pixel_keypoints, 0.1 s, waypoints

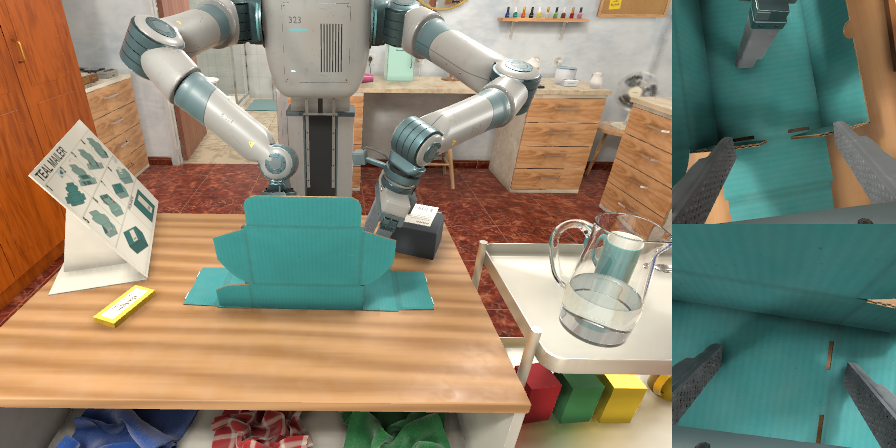R -116 131 878, -1 98 19, -100 -1 1, 124. L 63 59 870, -31 79 53, 4 -55 84, 100. Base. Camera 547, 1 -88 -47

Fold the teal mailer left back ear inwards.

R444520508479602511410600511 L550485502528535489529578503 B500500499
